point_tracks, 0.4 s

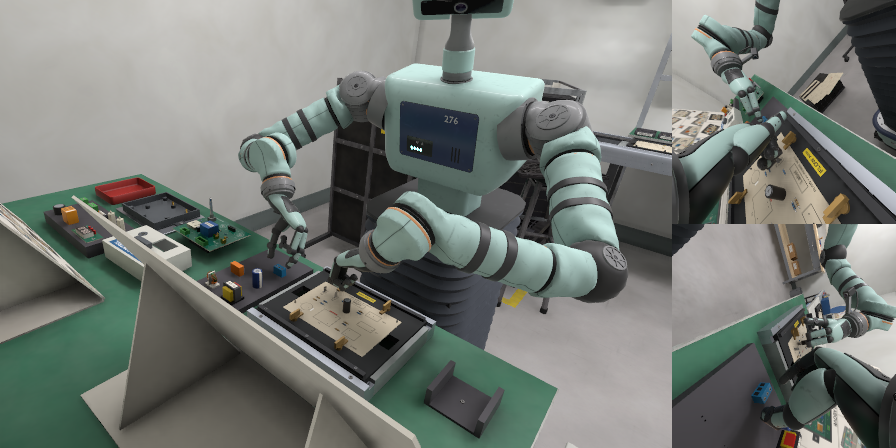R -104 63 777, -35 93 7, 76 33 -56, 22, tips 13 15 105, 13 63 105, 5 37 62. L 25 124 691, -7 90 44, 74 34 -58, 0, tips 54 -81 67, 19 -43 63, 4 -43 66. Camera 448, 7 -90 -43
0: (301.7, 196.7, 0.768)
1: (272.1, 252.6, 0.788)
2: (287.5, 260.9, 0.765)
3: (0.013, 0.015, 0.105)
4: (0.013, 0.063, 0.105)
5: (0.005, 0.037, 0.062)
10: (356.5, 233.5, 0.639)
11: (354.5, 299.8, 0.685)
12: (345.4, 294.5, 0.697)
13: (0.054, -0.081, 0.067)
14: (0.019, -0.043, 0.063)
15: (0.004, -0.043, 0.066)

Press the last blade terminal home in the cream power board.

0: (301.7, 197.0, 0.768)
1: (272.2, 252.9, 0.788)
2: (287.6, 261.2, 0.765)
5: (0.005, 0.037, 0.063)
10: (357.2, 234.6, 0.637)
11: (355.1, 301.0, 0.684)
12: (346.0, 295.6, 0.695)
15: (0.004, -0.043, 0.065)
